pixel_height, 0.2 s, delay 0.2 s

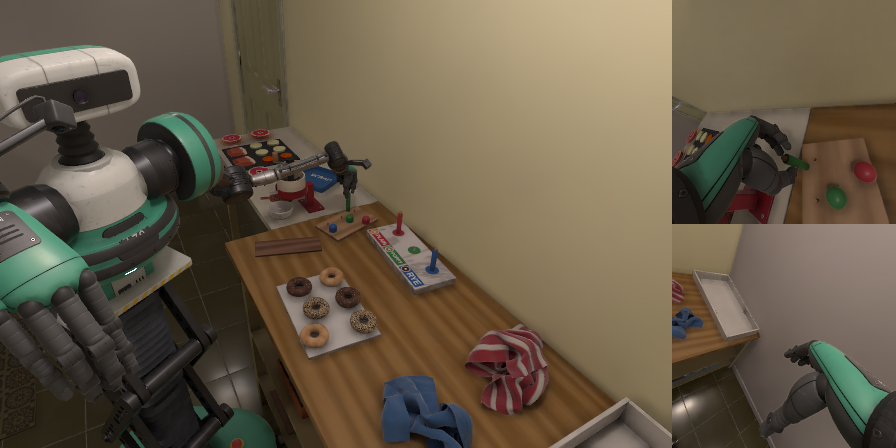R -232 304 268, 0 100 0, 85 0 -53, 96, tips 15 -12 123, 21 106 124, 4 106 125, -13 107 122, -28 104 102. L 49 751 1344, -1 100 1, -35 1 -94, 25, tips 16 -28 124, 23 -68 125, 6 -67 125, -10 -40 65, -21 -39 59. Base. Camera 841, 0 55 83, 100 0 0

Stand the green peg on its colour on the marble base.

R081338537 L347195077500500500503t499503500i500500500m500499500r500500501l500500501 B500500500
